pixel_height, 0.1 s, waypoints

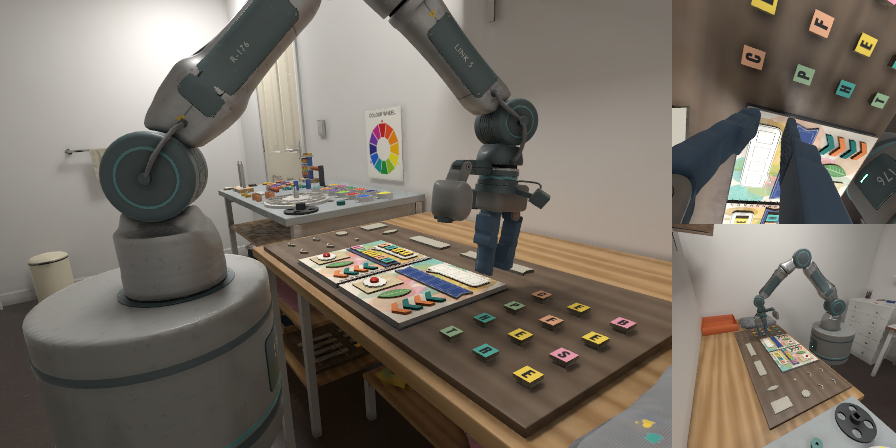R 250 249 642, -13 99 -6, -87 -15 -48, 30. Camera 319, -2 23 97, 100 7 0

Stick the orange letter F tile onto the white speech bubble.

R507276068497500504500
